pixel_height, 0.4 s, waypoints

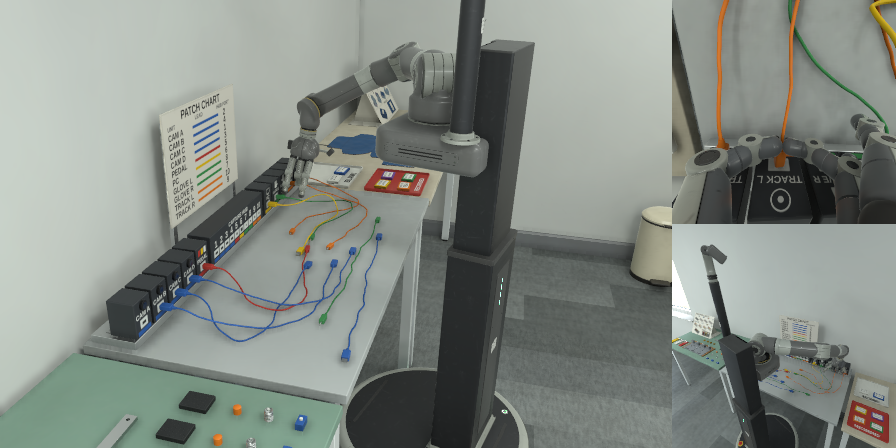R -121 770 2138, -15 99 -6, -19 -9 -98, 0, tips 0 -14 159, 30 95 176, 0 8 160, -30 95 176. Base. Camera 820, 0 40 92, 100 -1 0

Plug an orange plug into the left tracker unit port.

R299183051500499501513t500494499i500524485m500510500r500522487 B500500501
